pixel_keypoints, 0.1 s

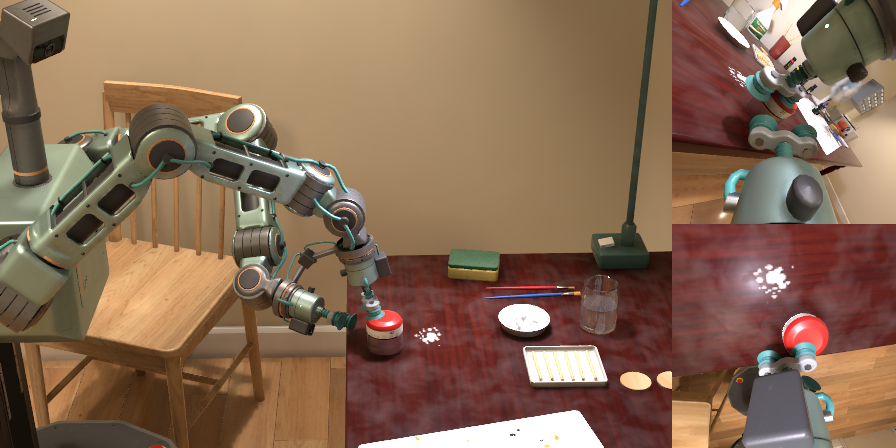R 64 150 1943, 26 90 36, 15 33 -93, 0. L 20 169 1935, 86 29 -42, -39 -14 -91, 40. Camera 1094, -3 -88 -46

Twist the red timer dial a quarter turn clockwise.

R519541500535628501537635502 L456618500508649500521652499
